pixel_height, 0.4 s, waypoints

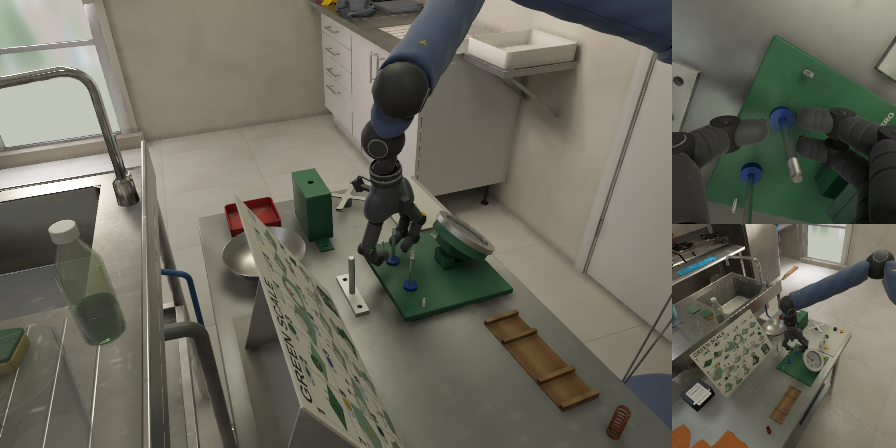R 98 608 804, 10 99 7, 73 -13 67, 25, tips 0 -26 159, 15 21 160, -15 22 160. Base. Camera 650, -2 55 83, 100 3 0

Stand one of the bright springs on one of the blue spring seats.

R395212120500500500499t500501500i500501500m500500500 B500500500
